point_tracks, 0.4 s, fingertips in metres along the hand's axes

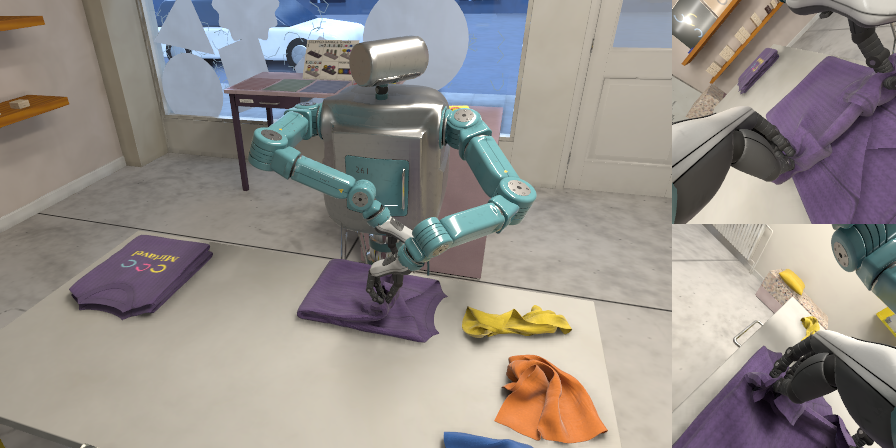R 179 102 1323, 4 88 48, 94 13 -31, 0, tips 13 43 123, 26 52 124, 4 56 125. L 123 180 1184, 4 88 48, 94 13 -31, 0, tips 11 -41 123, 21 -54 125, 3 -56 125. Base. Camera 1618, -4 -88 -48
0: (401.5, 221.8, 1.265)
1: (396.8, 259.6, 1.326)
2: (404.0, 260.7, 1.320)
3 thumb: (0.013, 0.043, 0.123)
4 index: (0.026, 0.052, 0.124)
5 middle: (0.004, 0.056, 0.125)
10: (385.5, 255.0, 1.127)
11: (389.1, 297.0, 1.181)
12: (381.1, 295.6, 1.187)
13 thumb: (0.011, -0.041, 0.123)
14 index: (0.021, -0.054, 0.125)
15 middle: (0.003, -0.056, 0.125)
base: (0.000, 0.000, 0.000)

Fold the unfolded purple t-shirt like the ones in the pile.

0: (408.8, 229.9, 1.269)
1: (403.9, 267.4, 1.330)
2: (411.1, 268.5, 1.323)
3 thumb: (0.019, 0.072, 0.107)
4 index: (0.020, 0.037, 0.116)
5 middle: (0.005, 0.045, 0.120)
10: (393.8, 264.0, 1.131)
11: (397.1, 305.5, 1.185)
12: (389.1, 304.1, 1.192)
13 thumb: (0.019, -0.072, 0.107)
14 index: (0.020, -0.033, 0.114)
15 middle: (0.004, -0.045, 0.120)
